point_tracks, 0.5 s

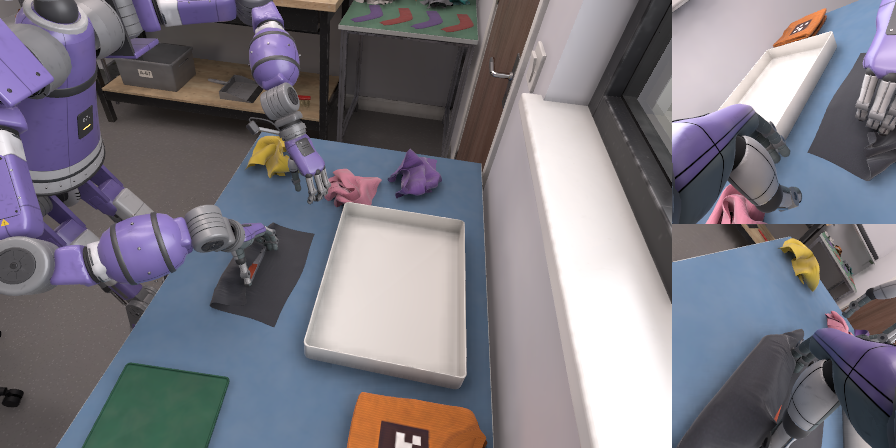R -181 87 981, 23 75 62, 23 -66 72, 96, tips 14 -15 122, 21 109 123, 4 100 126, -13 96 121. L -76 -77 1050, -3 72 70, -66 -54 52, 39, tips 14 -20 124, 21 -74 125, 4 -74 125, -13 -75 122. Base. Camera 762, 3 -72 -69
0: (236.7, 221.4, 0.907)
1: (246.8, 279.9, 0.939)
2: (265.0, 243.3, 1.023)
3: (0.014, -0.015, 0.122)
4: (0.021, 0.109, 0.123)
5: (0.004, 0.100, 0.126)
6: (-0.013, 0.096, 0.121)
10: (303.0, 150.9, 0.967)
11: (296.5, 185.6, 1.066)
12: (311.6, 197.7, 1.035)
13: (0.014, -0.020, 0.124)
14: (0.021, -0.074, 0.125)
15: (0.004, -0.074, 0.125)
16: (-0.013, -0.075, 0.122)
base: (0.000, 0.000, 0.000)

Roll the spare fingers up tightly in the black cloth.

0: (235.8, 218.3, 0.900)
1: (246.6, 276.1, 0.934)
2: (263.8, 242.0, 1.013)
3: (0.015, -0.005, 0.126)
4: (0.021, 0.096, 0.127)
5: (0.004, 0.101, 0.126)
6: (-0.013, 0.095, 0.121)
10: (303.1, 151.0, 0.966)
11: (296.5, 185.7, 1.066)
12: (311.7, 197.8, 1.035)
13: (0.015, -0.019, 0.124)
